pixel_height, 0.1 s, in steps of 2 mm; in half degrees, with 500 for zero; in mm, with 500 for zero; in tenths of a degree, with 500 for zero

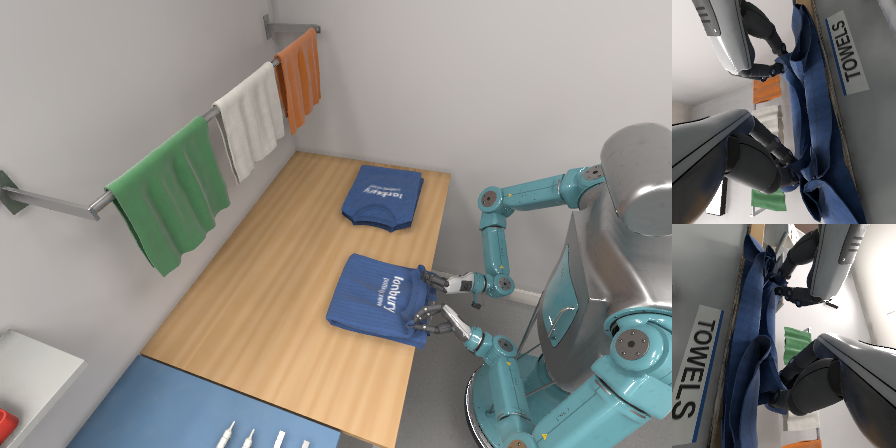R 231 908 679, -80 18 57, -56 -55 -62, 0, tips 13 37 125, 21 52 125, 3 51 127. L 178 907 523, -99 17 -2, 10 53 -84, 0, tips 13 -35 125, 21 -49 125, 5 -50 127. Base. Camera 1730, -4 69 72, 100 6 0

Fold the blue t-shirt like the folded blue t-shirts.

R425276411500500500500t508542477i499476487m503483489 L417321411500500500500t507458478i496526485m501516490 B500500500
